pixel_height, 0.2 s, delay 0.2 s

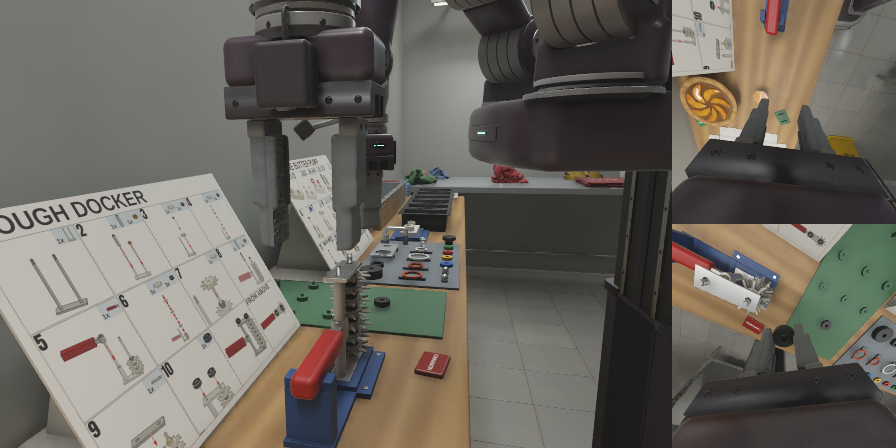R 39 124 669, -1 100 0, -38 0 93, 29. L -18 63 306, 0 100 0, 96 0 -27, 42. Base. Camera 326, 0 19 98, 100 2 0

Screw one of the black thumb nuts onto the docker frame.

R350229196500499500495 L310227263 B500500500
